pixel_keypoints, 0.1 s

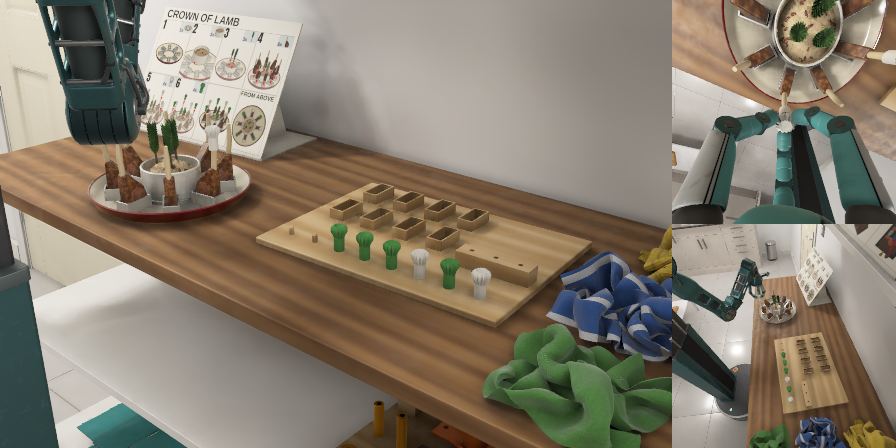R -375 -179 1358, 2 92 39, 70 27 -66, 20, tips 0 -17 152, 17 10 152, -16 9 152. Base. Camera 1415, -1 -92 -40

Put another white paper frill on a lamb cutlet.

R270240502276343498283348505t500508497i490494495m510495495 B500500500
